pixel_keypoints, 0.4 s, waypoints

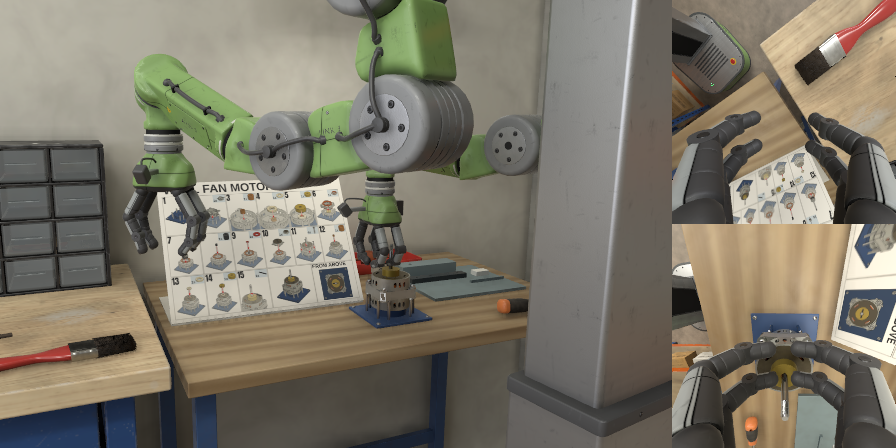R 87 87 1230, -1 98 19, -44 -17 88, 14, tips 19 -15 131, 18 15 131, -18 15 131, -18 -14 131. L -273 33 974, -1 98 19, -98 -5 17, 52, tips 18 34 147, 18 -34 147, -18 -34 146, -18 34 146. Base. Camera 423, 1 -98 -19

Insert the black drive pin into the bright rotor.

R542466498547556492535548505t500489501i500510500m500511500r500489500 L329419500311527500354530499t500500500i500500500m500500500r500500500 B500500500
